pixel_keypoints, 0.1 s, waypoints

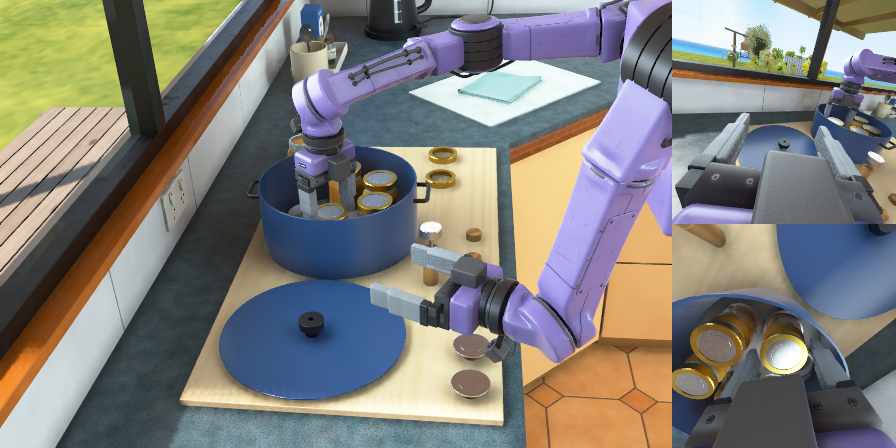R -11 -22 1400, 6 85 52, -75 38 -54, 72. L 85 66 1058, -83 -24 50, 55 -46 70, 94. Base. Camera 817, -6 -86 -51

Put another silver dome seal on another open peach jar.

R487366491512447491471477491 L648612500584542500541608500 B500500500
